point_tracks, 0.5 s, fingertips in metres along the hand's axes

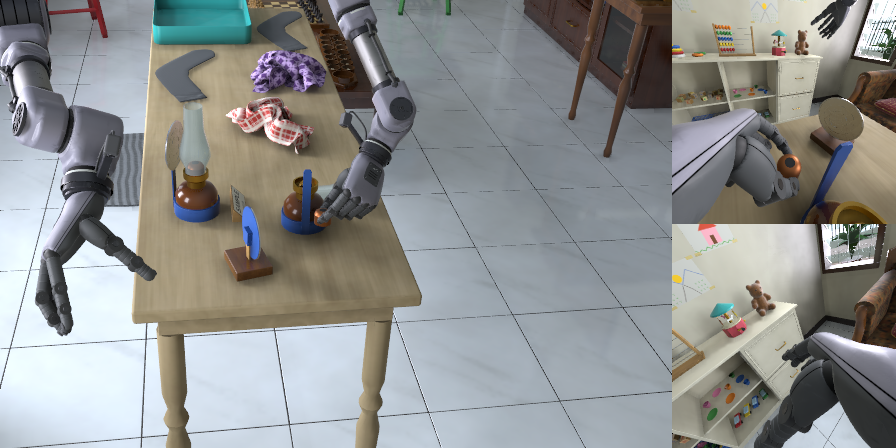R -283 89 983, 58 82 -6, -73 48 -49, 96, tips 15 -12 123, 26 105 124, 5 106 125, -16 106 122, -40 102 103. L -20 -18 1533, -64 66 39, -6 -55 83, 17, tips 14 -23 124, 22 -65 125, 5 -44 63, -12 -42 56, -28 -39 52. Base. Camera 889, 6 -84 -54
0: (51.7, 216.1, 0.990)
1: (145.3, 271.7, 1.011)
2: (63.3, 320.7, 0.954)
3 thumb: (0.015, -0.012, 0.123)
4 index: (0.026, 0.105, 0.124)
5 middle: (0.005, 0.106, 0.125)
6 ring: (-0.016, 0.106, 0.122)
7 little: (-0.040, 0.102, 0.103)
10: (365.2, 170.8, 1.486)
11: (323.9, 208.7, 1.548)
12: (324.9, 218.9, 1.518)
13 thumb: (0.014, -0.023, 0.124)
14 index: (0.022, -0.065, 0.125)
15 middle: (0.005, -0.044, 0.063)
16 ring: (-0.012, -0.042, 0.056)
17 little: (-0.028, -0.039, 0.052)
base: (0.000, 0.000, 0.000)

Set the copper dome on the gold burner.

0: (51.9, 215.9, 0.991)
1: (145.3, 271.6, 1.012)
2: (63.3, 320.4, 0.955)
10: (359.5, 117.4, 1.549)
11: (320.6, 164.7, 1.574)
12: (326.4, 169.9, 1.560)
13 thumb: (0.016, -0.034, 0.122)
14 index: (0.021, -0.055, 0.122)
15 middle: (0.005, -0.045, 0.063)
16 ring: (-0.012, -0.043, 0.056)
17 little: (-0.027, -0.040, 0.051)
